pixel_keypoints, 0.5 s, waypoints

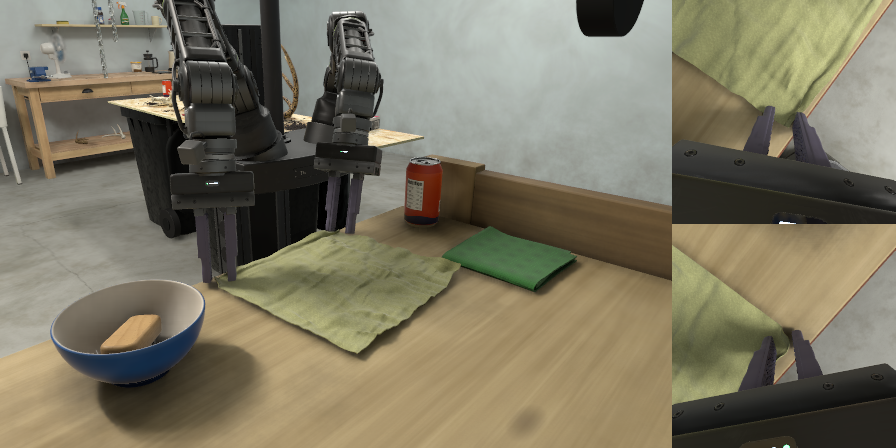R -168 70 722, 3 99 13, -99 5 -15, 23. L 8 3 894, -11 99 4, -94 -12 32, 25. Camera 339, 0 -93 -36

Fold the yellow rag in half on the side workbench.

R378447499390570497376571501 L511401500499500496510501505
